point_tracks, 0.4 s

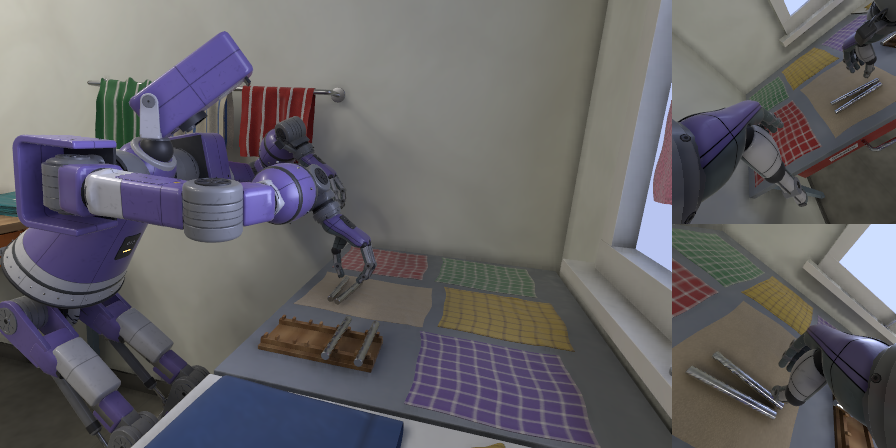R 35 112 977, -6 98 21, 96 12 -26, 31, tips 15 24 124, 21 70 125, 4 71 125, -13 71 122. L -46 -62 1236, -6 98 21, -96 -12 25, 96, tips 15 12 123, 21 -106 124, 4 -106 125, -13 -107 122. Base. Camera 1157, 6 -98 -21
0: (354.1, 220.8, 0.951)
1: (339.5, 271.0, 0.983)
2: (361.6, 274.3, 0.970)
3: (0.015, 0.024, 0.124)
4: (0.021, 0.070, 0.125)
5: (0.004, 0.071, 0.125)
6: (-0.013, 0.071, 0.122)
10: (321.3, 159.2, 1.210)
11: (299.9, 199.4, 1.250)
12: (338.6, 203.5, 1.221)
13: (0.015, 0.012, 0.123)
14: (0.021, -0.106, 0.124)
15: (0.004, -0.106, 0.125)
16: (-0.013, -0.107, 0.122)
base: (0.000, 0.000, 0.000)

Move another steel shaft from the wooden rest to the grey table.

0: (351.4, 227.2, 0.870)
1: (335.5, 281.7, 0.902)
2: (359.5, 285.5, 0.889)
5: (0.004, 0.070, 0.125)
10: (321.3, 159.2, 1.210)
11: (299.9, 199.4, 1.250)
12: (338.6, 203.6, 1.221)
